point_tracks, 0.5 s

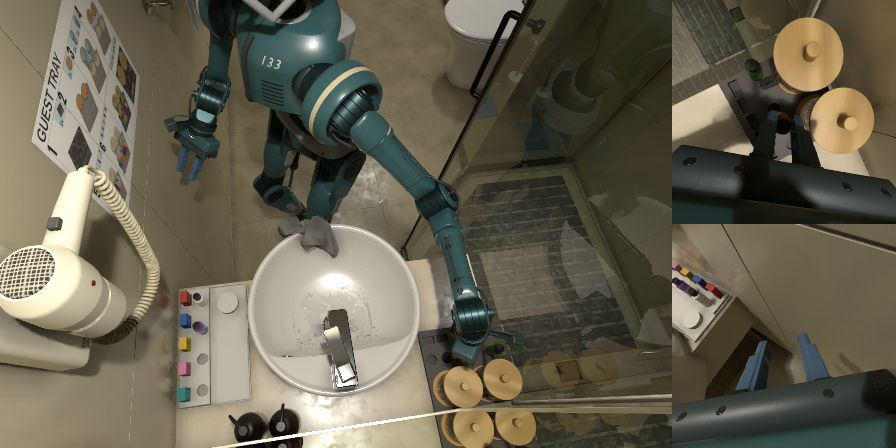R -400 -141 1076, -44 79 43, -79 -57 24, 35. L 323 299 945, 29 57 77, -52 77 -38, 18. Base. Camera 1912, 3 -42 -91
0: (198.9, 130.9, 1.024)
1: (193.1, 176.2, 1.070)
2: (178.7, 165.1, 1.083)
10: (470.9, 331.3, 0.853)
11: (469.1, 357.1, 0.938)
12: (475.3, 342.9, 0.952)
base: (0.000, 0.000, 0.000)

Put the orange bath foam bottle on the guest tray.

0: (198.9, 130.8, 1.024)
1: (193.0, 176.1, 1.069)
2: (178.7, 165.0, 1.082)
10: (471.8, 333.0, 0.889)
11: (471.2, 356.5, 0.975)
12: (475.8, 344.7, 0.987)
